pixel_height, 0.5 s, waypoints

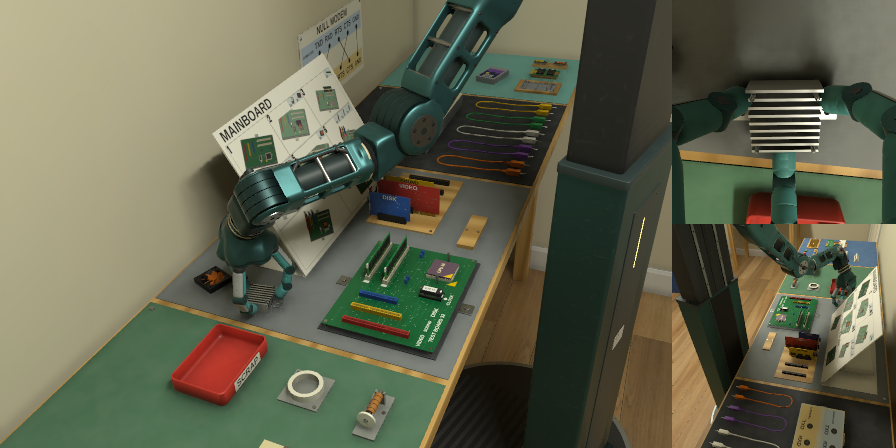R -181 704 884, 3 100 6, 68 2 -73, 49, tips 0 -35 152, 31 18 152, -25 14 150. Base. Camera 723, -4 54 84, 100 7 0

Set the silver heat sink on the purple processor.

R271279048500488500485t500513496i484489494m507496498 B500500500
